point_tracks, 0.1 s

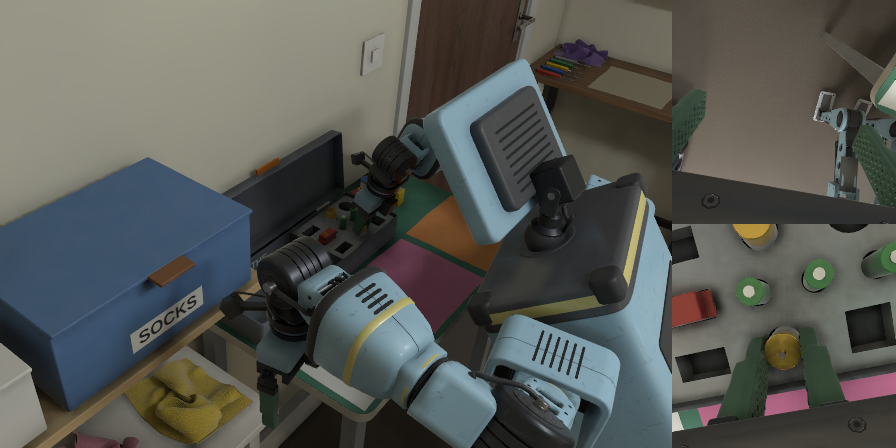R 58 4 1524, -29 66 69, 60 -44 67, 24. L -60 226 935, -6 81 59, 44 -51 74, 110. Base. Camera 966, 6 -81 -59
0: (378.7, 187.9, 1.441)
1: (355.1, 229.1, 1.509)
2: (366.2, 220.5, 1.539)
10: (293.2, 324.0, 0.865)
11: (313.2, 355.8, 0.983)
12: (267.4, 420.4, 0.887)
base: (0.000, 0.000, 0.000)

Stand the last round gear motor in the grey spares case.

0: (378.7, 187.8, 1.441)
1: (353.4, 230.4, 1.505)
2: (367.8, 219.3, 1.543)
